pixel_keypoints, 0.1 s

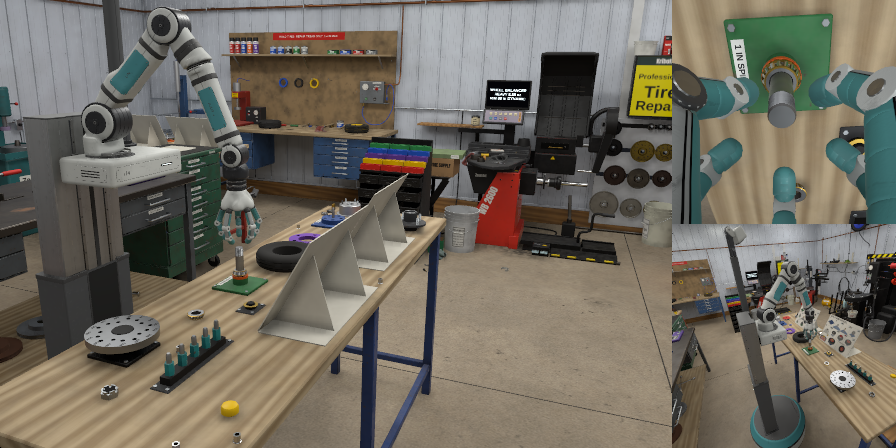R -298 39 1742, 1 96 27, 19 26 -95, 65, tips 0 -40 146, 38 -12 146, 24 33 146, -23 33 146, -38 -12 146. Base. Camera 670, 1 -96 -27

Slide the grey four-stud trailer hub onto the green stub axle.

R402444497405496498408506493t500500500i501500500m500501500r500501500l499500500
